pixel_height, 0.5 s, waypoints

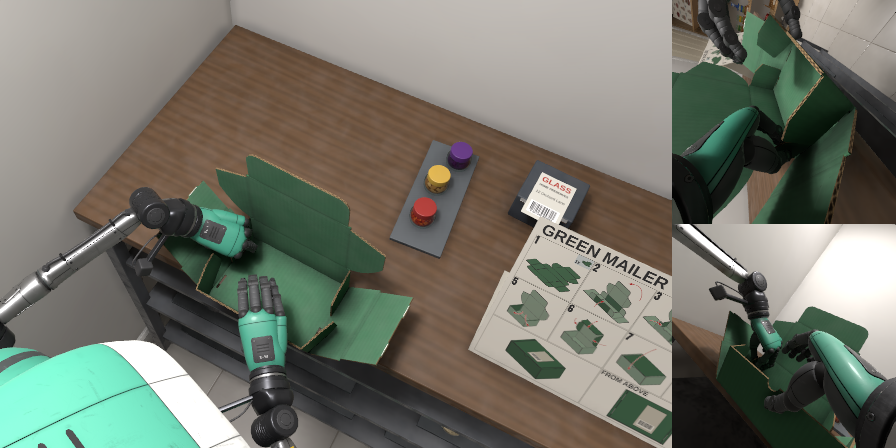R -100 1030 454, -15 58 80, -10 -81 57, 75, tips 16 1 124, 21 91 125, 4 91 125, -13 91 121, -28 93 108. L -132 1079 605, 23 86 46, -90 1 43, 0, tips 13 -38 124, 25 -49 125, 7 -51 123, -10 -43 56, -22 -41 51. Base. Camera 1124, 4 85 52, 100 -5 0

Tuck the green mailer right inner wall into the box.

R257289102500500500496t499504499i500500500m501500500r500500500l500500500 L240244033499500501500t506471487i494515493m498510495r500500500l500500500 B500500500
